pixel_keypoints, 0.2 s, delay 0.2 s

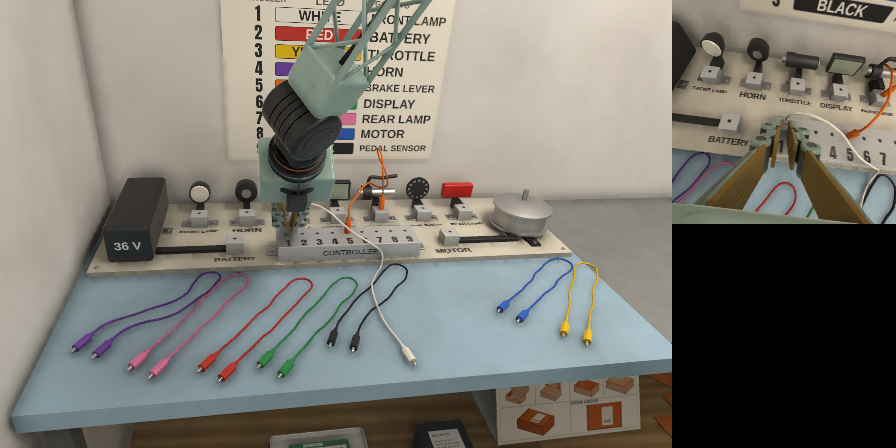R -96 -3 972, -14 42 90, 99 -2 17, 11. Base. Camera 1414, 6 -87 -49

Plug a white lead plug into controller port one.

R455462508447504508456503506 B500500500
